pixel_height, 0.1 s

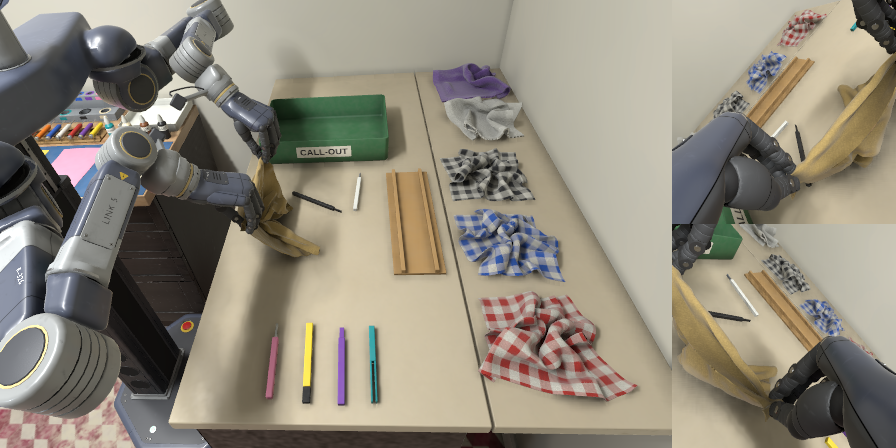R -204 521 561, 11 99 3, 94 -12 32, 0, tips 15 39 124, 21 51 126, 5 50 125, -13 47 121, -28 49 109. L -194 519 762, 11 99 -4, -90 12 41, 0, tips 16 -40 125, 21 -53 126, 6 -49 126, -12 -47 122, -28 -48 109. Base. Camera 641, -5 70 72, 100 7 0

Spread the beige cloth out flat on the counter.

R245217144502501494501t505538479i498478489m500490495r500500500l500501500 L264150147497499494500t504460477i498522489m499512493r500500500l500500500 B500500500
